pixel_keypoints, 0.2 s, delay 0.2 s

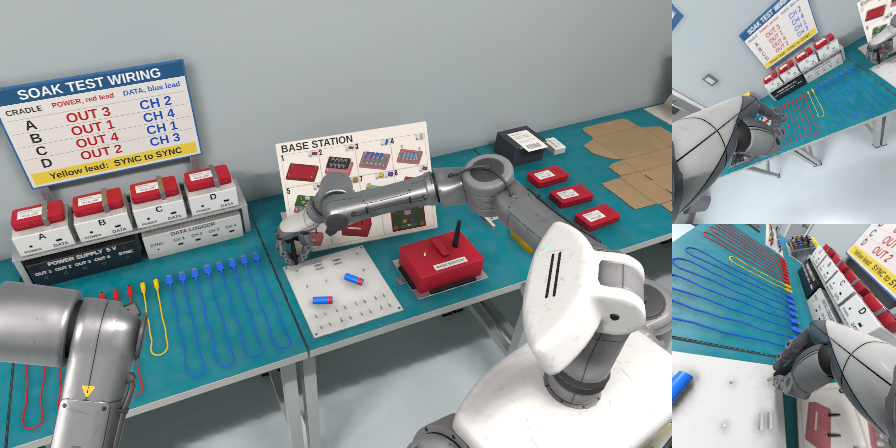R -104 88 1367, 2 76 65, -100 -3 7, 6, tips 17 38 134, 26 59 135, 6 60 135, -11 47 60. L -338 189 727, 2 76 64, 54 54 -65, 0, tips 27 -85 103, 30 -114 134, 6 -44 70, -11 -41 63. Base. Camera 998, -1 -76 -65

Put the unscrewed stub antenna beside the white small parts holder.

R455508509463560509456559508t494512495i498494497m501494498r500500500 L223618500t500500500i501496498m501500499r500501501 B500500500
